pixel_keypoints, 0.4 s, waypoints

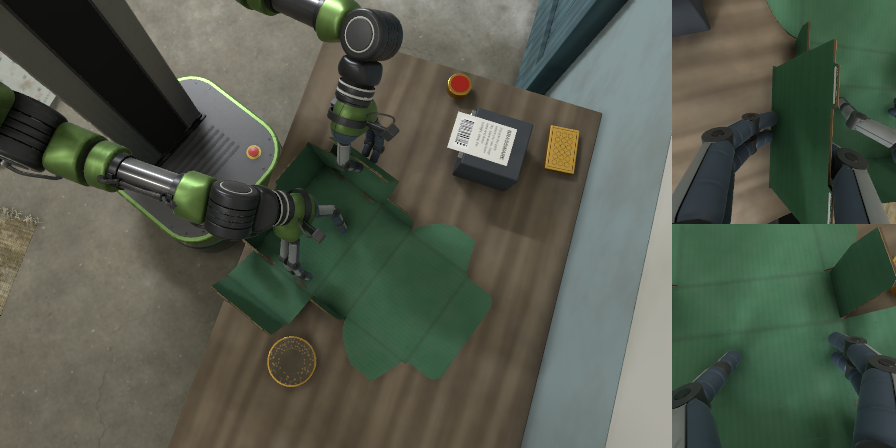R -26 48 918, 40 55 74, -65 74 -20, 98, tips 0 -57 145, 12 56 147, -12 60 145. L 51 -118 889, 19 50 84, -65 71 -27, 15, tips 0 15 145, 12 -16 147, -12 -19 147. Base. Camera 929, -1 -21 -98

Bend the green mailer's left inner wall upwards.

R457487513503506513465571513t500499500i500500500m500497501 L521303420529383433536370428t500495498i500504499m500507499 B500500500
